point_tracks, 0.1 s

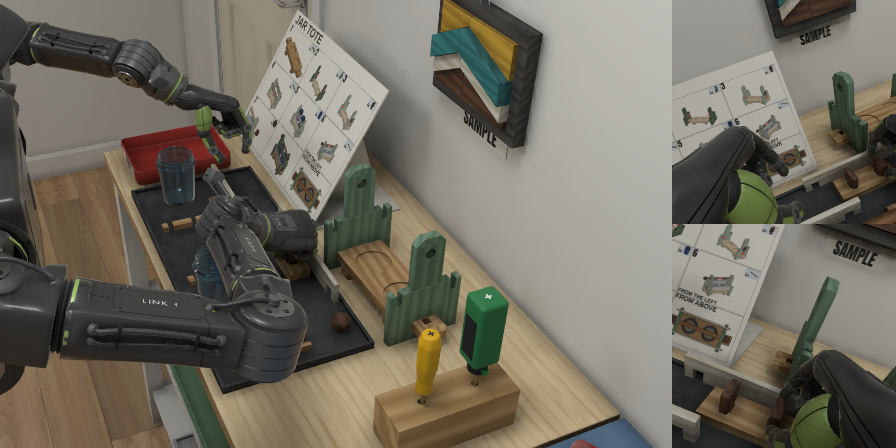R -73 43 1439, 4 50 87, 90 -39 19, 18, tips 15 23 125, 15 70 125, 6 43 74, -10 40 66, -22 39 59. L -184 -130 1487, 29 91 30, -90 36 -24, 18, tips 15 -23 125, 15 -69 125, 6 -43 74, -10 -40 66, -21 -39 60. Base. Camera 916, 2 -82 -57
0: (286.5, 212.3, 1.335)
1: (282.5, 252.1, 1.435)
2: (302.6, 243.4, 1.442)
3: (0.015, 0.023, 0.125)
4: (0.015, 0.070, 0.125)
5: (0.006, 0.043, 0.074)
6: (-0.010, 0.040, 0.066)
7: (-0.022, 0.039, 0.059)
10: (209.2, 85.4, 1.451)
11: (221.6, 153.7, 1.483)
12: (241.6, 146.3, 1.492)
13: (0.015, -0.023, 0.125)
14: (0.015, -0.069, 0.125)
15: (0.006, -0.043, 0.074)
16: (-0.010, -0.040, 0.066)
17: (-0.021, -0.039, 0.060)
base: (0.000, 0.000, 0.000)

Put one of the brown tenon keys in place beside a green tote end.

0: (286.5, 212.2, 1.335)
1: (284.3, 251.3, 1.436)
2: (300.9, 244.1, 1.441)
3: (0.015, 0.030, 0.125)
4: (0.015, 0.065, 0.125)
7: (-0.021, 0.039, 0.059)
13: (0.015, -0.024, 0.124)
14: (0.014, -0.069, 0.125)
